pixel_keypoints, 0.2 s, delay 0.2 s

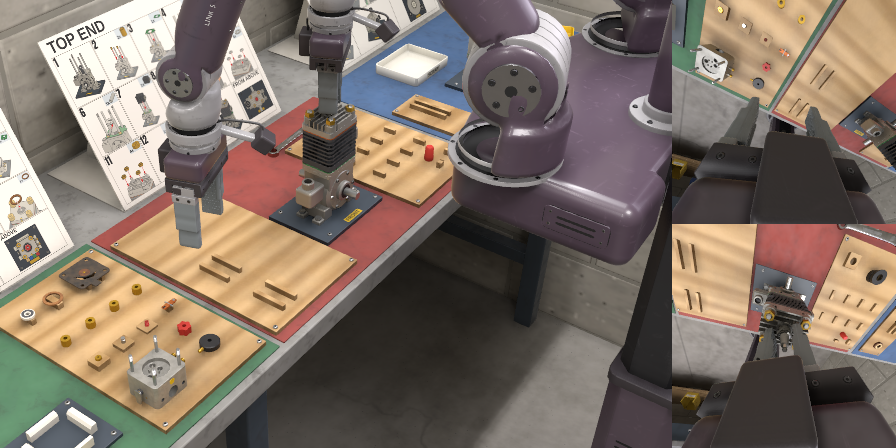R -9 -192 1439, -2 80 59, 16 -58 80, 26. L -179 -4 1239, -2 80 60, 26 -57 78, 68. Base. Camera 1771, 2 -80 -59

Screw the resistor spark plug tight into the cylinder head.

R494207500504322504482306496 B500500500
